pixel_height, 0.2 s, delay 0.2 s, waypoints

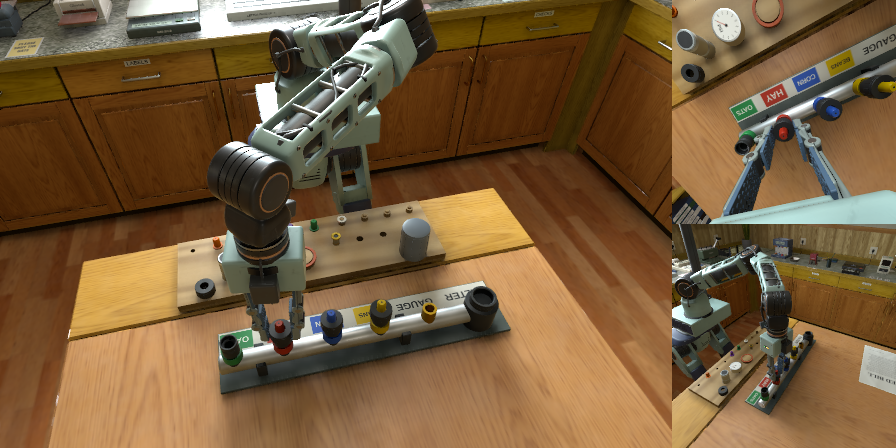R -94 585 368, 0 100 0, 100 0 4, 33. Base. Camera 694, -1 71 70, 100 2 0

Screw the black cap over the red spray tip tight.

R278324109500536500509 B500500500
